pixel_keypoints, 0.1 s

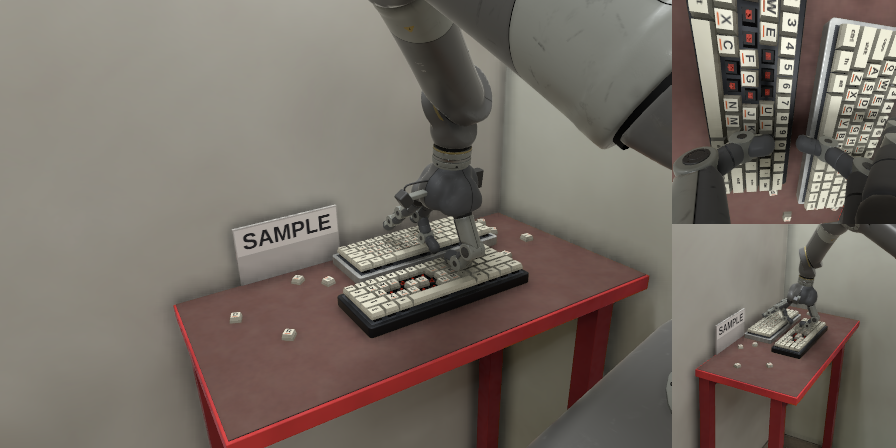R 185 57 893, 2 87 49, -46 -42 78, 25, tips 0 -23 154, 30 125 157, 0 25 160, -30 125 157. Camera 443, -8 -92 -38

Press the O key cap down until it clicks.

R611466502613568503595545508t500492507i500501500m500500500r500500500
